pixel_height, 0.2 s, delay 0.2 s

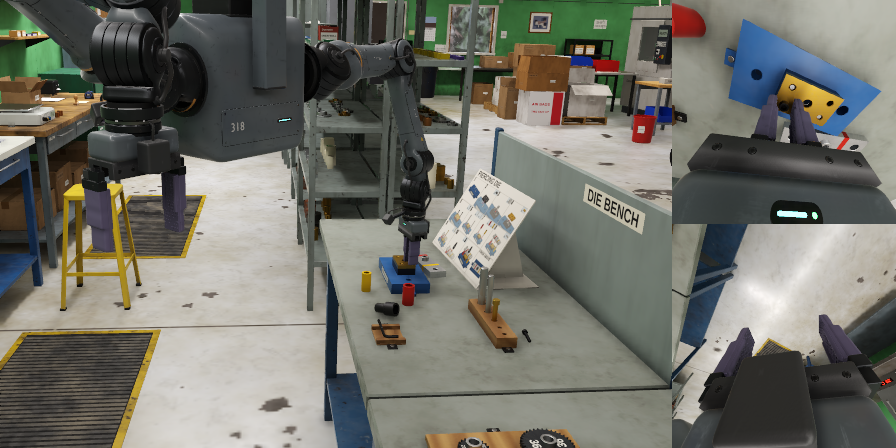R -233 250 773, 0 100 0, -61 0 -79, 94. L 234 655 1813, 0 100 0, -32 0 95, 21. Base. Camera 730, 1 29 96, 100 -3 0

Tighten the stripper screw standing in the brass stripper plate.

R139229480 L410258075500502500479 B500500500
